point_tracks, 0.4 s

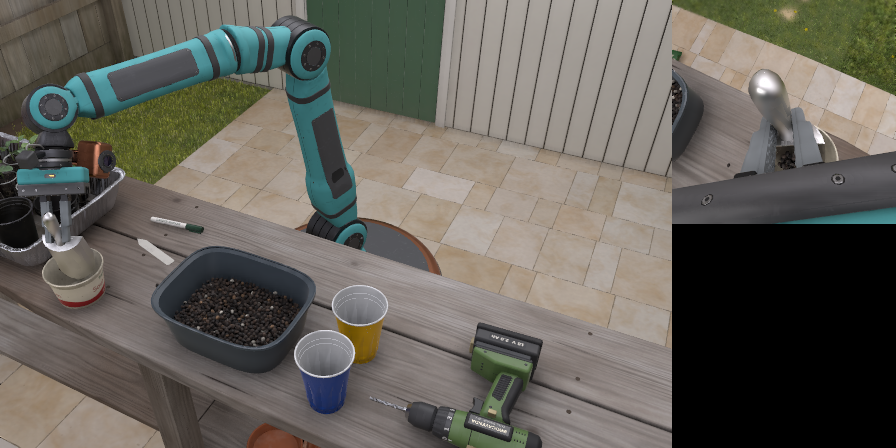R -497 22 1165, 5 100 4, -99 5 -14, 17. Camera 922, -2 -78 -62
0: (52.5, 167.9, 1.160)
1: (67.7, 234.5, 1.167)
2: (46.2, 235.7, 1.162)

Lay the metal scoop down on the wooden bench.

0: (66.7, 157.3, 1.234)
1: (61.1, 217.4, 1.197)
2: (50.5, 217.1, 1.197)
